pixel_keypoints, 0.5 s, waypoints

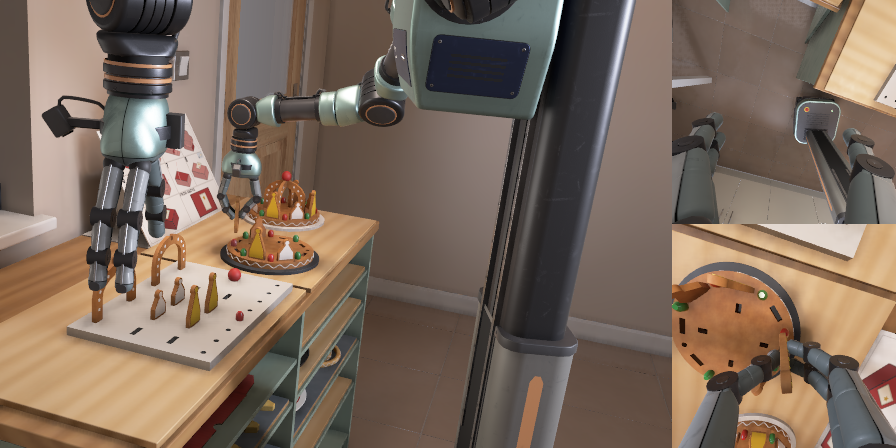R -231 -28 1592, -13 95 30, -99 -12 -6, 3, tips 0 -10 145, 12 10 146, -12 11 146. L -193 22 657, -10 95 29, 1 -29 96, 126, tips 0 75 145, 12 -74 147, -12 -74 147. Base. Camera 573, 10 -95 -29

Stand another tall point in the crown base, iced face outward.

R408417519406490517400488520t500511495i500492497m500492497 L302349500321500500276573500 B500500500
